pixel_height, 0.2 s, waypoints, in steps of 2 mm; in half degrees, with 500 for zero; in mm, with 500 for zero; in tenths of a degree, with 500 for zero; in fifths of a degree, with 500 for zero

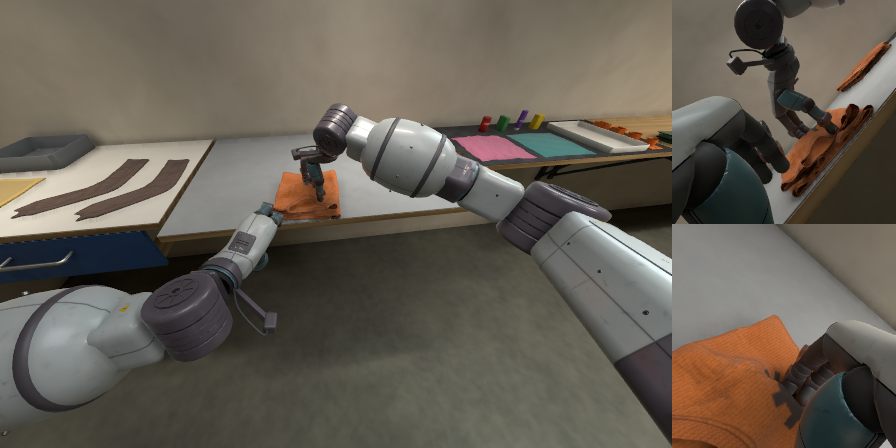R -69 399 614, 0 100 2, -44 -2 90, 70, tips 21 13 153, 30 103 154, 6 105 154. L -160 382 367, -10 74 66, -27 62 -74, 70, tips 21 -13 153, 30 -103 154, 6 -103 155. Base. Head -8 42. Camera 1226, 0 67 74, 100 0 0

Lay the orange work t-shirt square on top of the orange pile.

R314191413500499500499t500499500i500498500m500498500 L267239422500500500501t500500500i500500500m500500500 B500500500 E500500
